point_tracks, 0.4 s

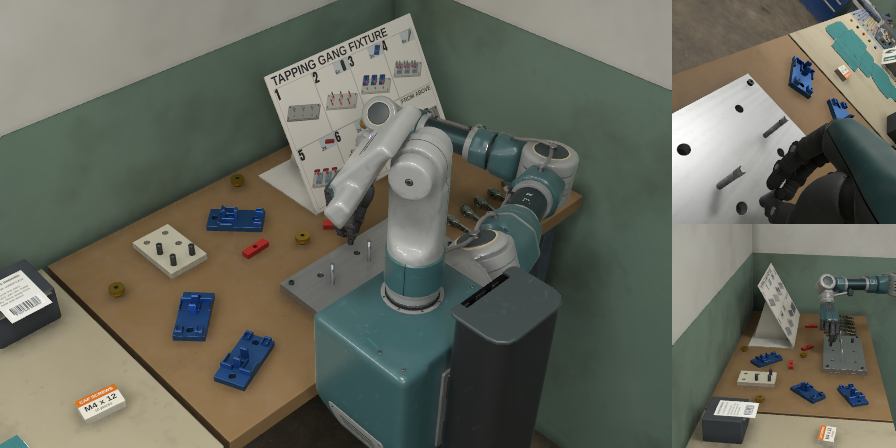R 31 11 1724, -7 81 59, -56 46 -69, 5, tips 16 37 124, 23 57 125, 6 56 125, -10 42 59, -21 40 53. Base. Camera 1159, 0 -78 -62
0: (356.3, 176.3, 1.653)
1: (354.7, 226.0, 1.732)
2: (347.7, 232.0, 1.716)
3: (0.016, 0.037, 0.124)
4: (0.023, 0.057, 0.125)
5: (0.006, 0.056, 0.125)
6: (-0.010, 0.042, 0.059)
7: (-0.021, 0.040, 0.053)
base: (0.000, 0.000, 0.000)

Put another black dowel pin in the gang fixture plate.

0: (362.1, 181.2, 1.659)
1: (360.3, 231.1, 1.737)
2: (354.8, 236.1, 1.723)
3: (0.016, 0.042, 0.123)
4: (0.023, 0.054, 0.124)
5: (0.006, 0.054, 0.124)
6: (-0.010, 0.042, 0.058)
7: (-0.021, 0.041, 0.053)
